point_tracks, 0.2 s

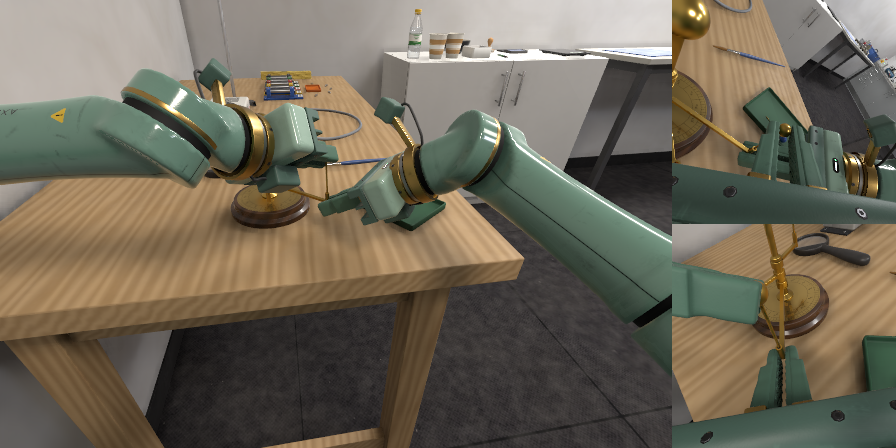R -8 -27 478, -76 23 60, 45 -48 75, 6. L -17 -88 431, 55 -8 83, 80 -23 -55, 12. Camera 280, 0 -84 -55
0: (402.7, 178.8, 0.406)
1: (325.1, 208.3, 0.468)
2: (333.3, 200.5, 0.488)
10: (252.1, 145.2, 0.332)
11: (331.4, 151.6, 0.423)
12: (312.4, 160.0, 0.440)

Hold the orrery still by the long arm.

0: (401.9, 179.3, 0.406)
1: (325.2, 208.3, 0.470)
2: (331.5, 202.2, 0.485)
10: (252.7, 148.5, 0.333)
11: (327.9, 155.8, 0.427)
12: (316.0, 161.0, 0.438)
